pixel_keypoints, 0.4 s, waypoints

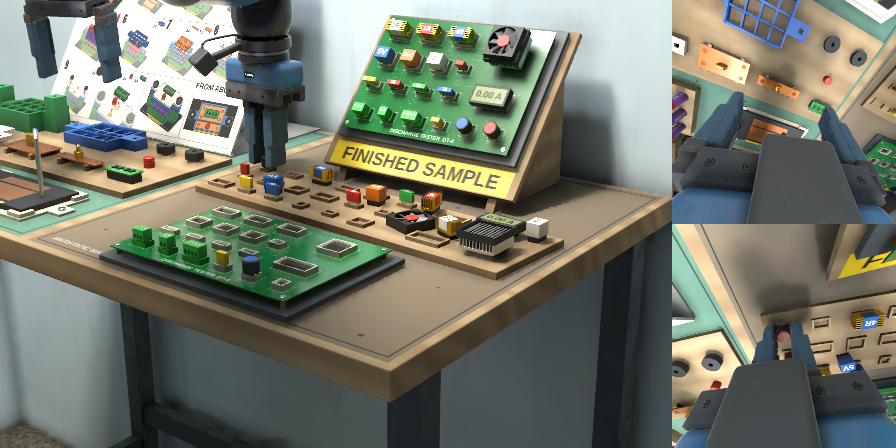R -88 -89 1371, 1 94 33, 74 21 -64, 20. L -332 -200 1382, 7 92 39, 90 11 -43, 94. Base. Camera 1217, -2 -94 -33

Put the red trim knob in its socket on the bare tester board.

R427246498425383493436387503 B500500500
